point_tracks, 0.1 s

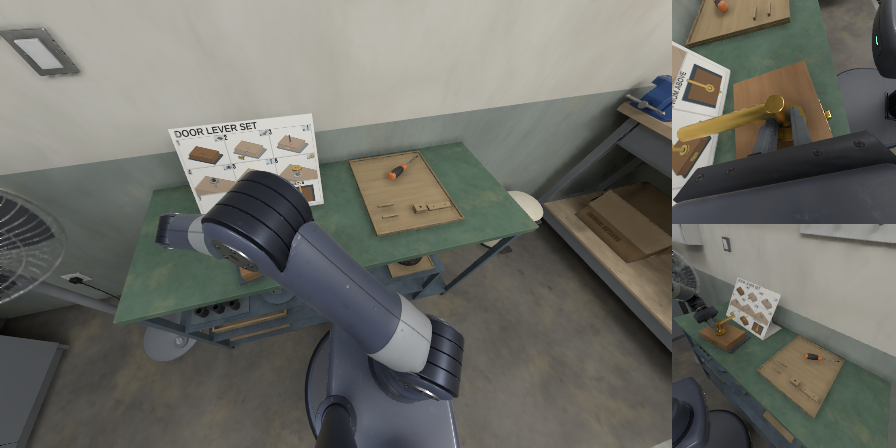R -188 48 642, 68 14 72, 39 76 -52, 20. Camera 1442, 0 -57 -82
0: (226.3, 235.2, 0.556)
1: (267.8, 234.1, 0.653)
2: (271.1, 245.3, 0.632)

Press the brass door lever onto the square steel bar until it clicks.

0: (226.2, 234.6, 0.556)
1: (268.5, 236.2, 0.647)
2: (270.2, 241.9, 0.637)
